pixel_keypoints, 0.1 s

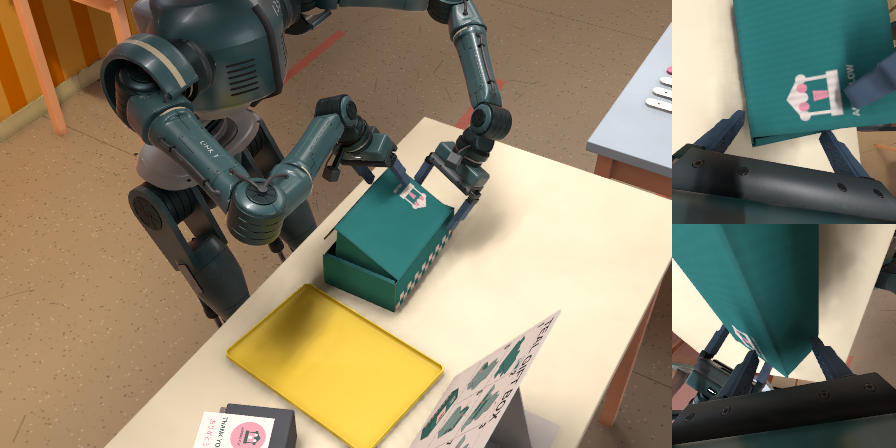R 100 -91 1647, 48 52 70, -79 -8 60, 74. L 196 -37 1665, -46 74 48, -61 -66 44, 104. Base. Camera 1179, -3 -74 -68

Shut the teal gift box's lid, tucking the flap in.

R537377485579435492541427488 L626404503576446502616502503 B500500500
